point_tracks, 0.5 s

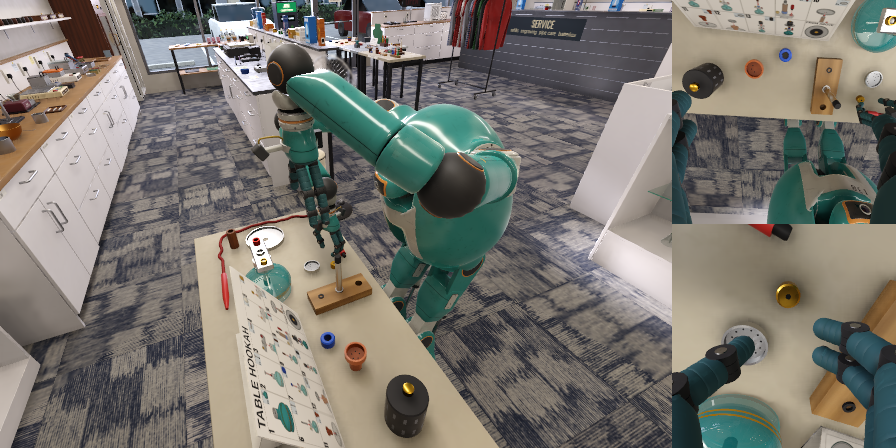R -25 84 1126, 3 82 57, 77 35 -54, 42, tips 0 -30 145, 12 29 147, -12 29 147. L -59 -48 634, 5 81 58, -40 -52 75, 126, tips 0 75 145, 12 -74 147, -12 -74 147. Base. Camera 818, -4 -81 -58
0: (326.3, 218.6, 1.057)
1: (321.2, 243.6, 1.143)
2: (334.6, 250.5, 1.109)
3: (0.000, -0.030, 0.145)
4: (0.012, 0.029, 0.147)
5: (-0.012, 0.029, 0.147)
10: (297.9, 139.9, 0.564)
11: (293.5, 182.8, 0.689)
12: (318.3, 217.3, 0.579)
13: (0.000, 0.075, 0.145)
14: (0.012, -0.074, 0.147)
15: (-0.012, -0.074, 0.147)
base: (0.000, 0.000, 0.000)

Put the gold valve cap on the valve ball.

0: (330.2, 221.1, 1.079)
1: (325.0, 245.4, 1.164)
2: (338.2, 252.3, 1.130)
3: (0.000, -0.031, 0.145)
5: (-0.012, 0.029, 0.146)
10: (298.0, 139.6, 0.564)
11: (293.6, 182.6, 0.689)
12: (318.3, 217.1, 0.578)
